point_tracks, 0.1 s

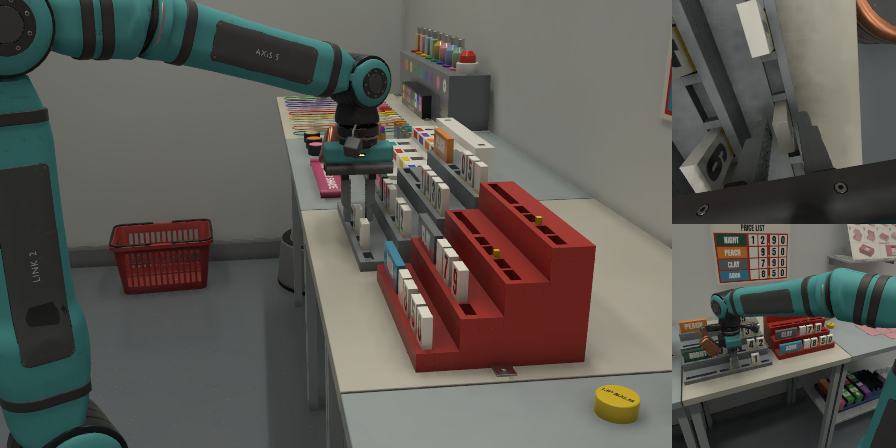R 37 -18 1284, 1 95 31, -99 4 -10, 26. Camera 432, -1 -95 -31
0: (357.1, 142.8, 1.246)
1: (370.3, 211.9, 1.286)
2: (343.5, 212.9, 1.281)

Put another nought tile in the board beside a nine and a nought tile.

0: (357.3, 142.8, 1.246)
1: (362.9, 212.3, 1.285)
2: (351.2, 212.7, 1.283)
